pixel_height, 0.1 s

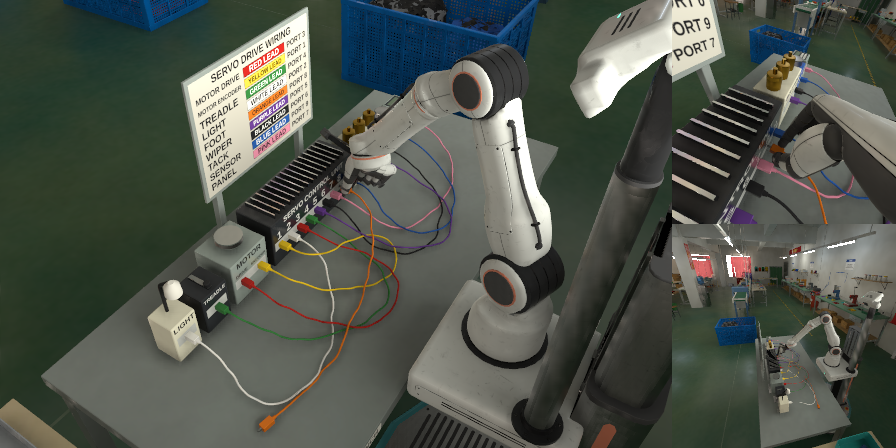R 25 1021 1267, -36 92 16, 51 6 86, 2, tips 22 50 176, 22 82 178, 9 64 89, -14 61 79, -31 59 72. Base. Camera 1095, -1 67 74, 100 1 0

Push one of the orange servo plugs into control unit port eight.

R347184074500500500498t501510497i502490497m500500501r500500500l501500500 B500500500
